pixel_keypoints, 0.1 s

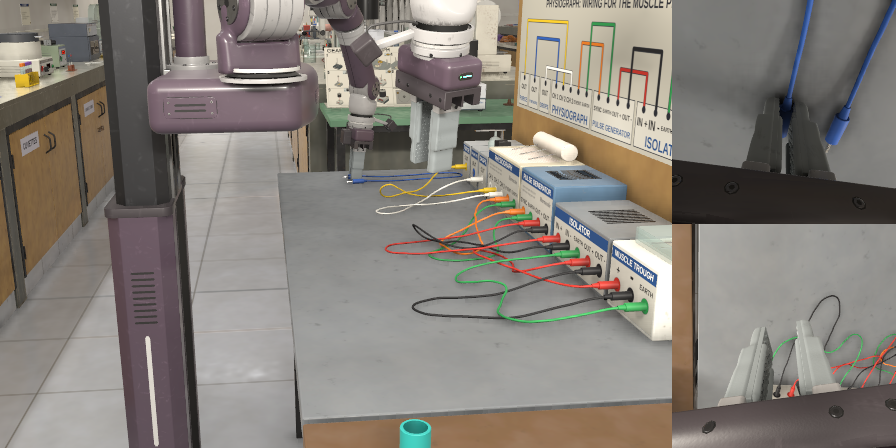R 111 -79 890, -2 89 46, -49 -41 77, 24. L 50 -130 1983, -10 96 25, 24 27 -93, 11. Base. Camera 1217, -1 -96 -28

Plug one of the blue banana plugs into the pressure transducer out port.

R602245500 L526346495522415498520413493 B500500500
